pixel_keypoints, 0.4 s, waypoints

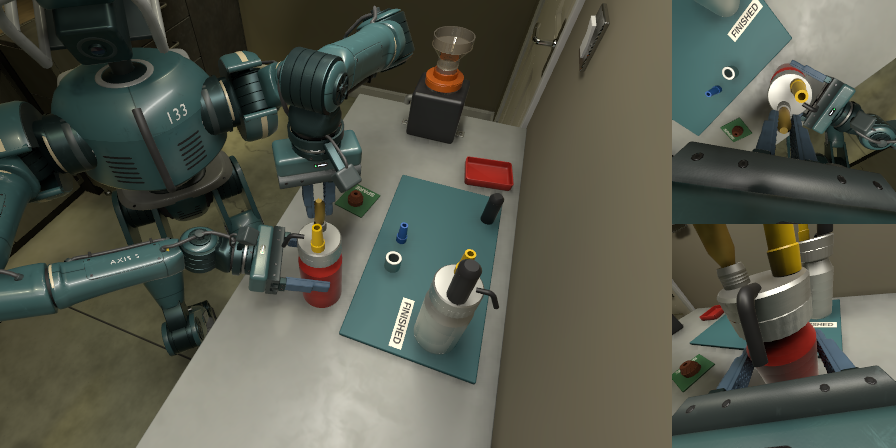R -23 73 670, 97 14 18, 0 77 -64, 74. L -26 -26 582, -1 63 77, -97 17 -15, 17. Base. Camera 1502, 0 -64 -77

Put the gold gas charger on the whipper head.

R417547503486532498485591509 L480381499467477497498469501 B500500500
